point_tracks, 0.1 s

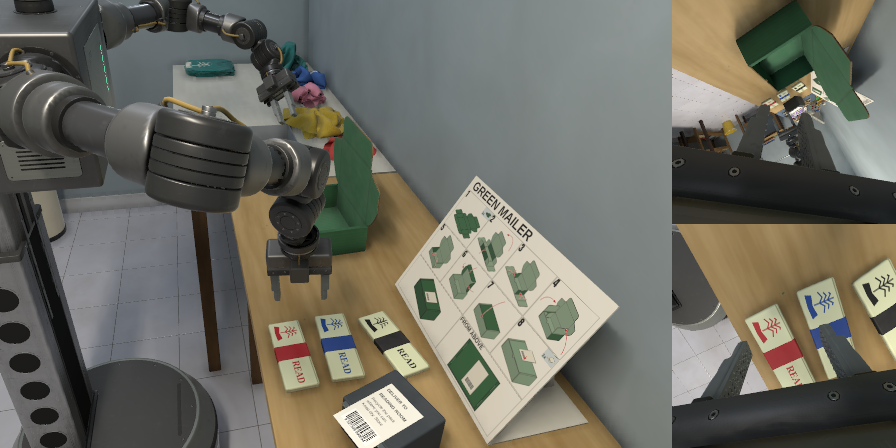R -66 127 967, -2 73 68, 100 -2 6, 75. L -135 -297 1431, 31 89 -34, 82 -43 -38, 32. Base. Camera 1529, 5 -85 -52
0: (298.0, 245.9, 0.885)
1: (274.0, 292.1, 0.964)
2: (325.2, 290.6, 0.970)
10: (274.2, 80.0, 1.472)
11: (293.4, 110.0, 1.422)
12: (278.6, 119.6, 1.441)
base: (0.000, 0.000, 0.000)

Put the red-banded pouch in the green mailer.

0: (296.7, 266.8, 0.867)
1: (268.5, 317.1, 0.933)
2: (320.3, 310.2, 0.955)
10: (274.3, 79.9, 1.472)
11: (293.5, 109.9, 1.421)
12: (278.7, 119.5, 1.441)
